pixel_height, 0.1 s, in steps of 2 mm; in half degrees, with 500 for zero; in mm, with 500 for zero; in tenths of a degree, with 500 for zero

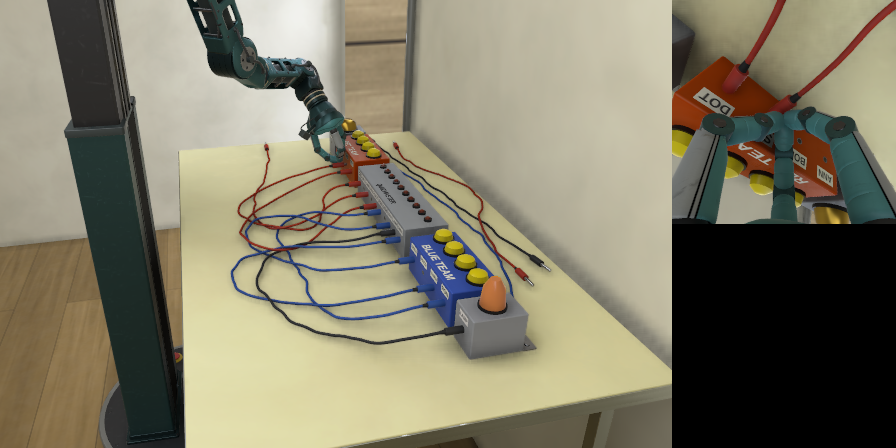R 0 582 1553, 30 95 7, -43 7 90, 0, tips 0 -8 147, 6 4 150, -4 2 145. Base. Camera 1417, 0 45 89, 100 1 0

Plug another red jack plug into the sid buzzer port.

R338157417499497502523t500482505i515508503m480511507 B500500500
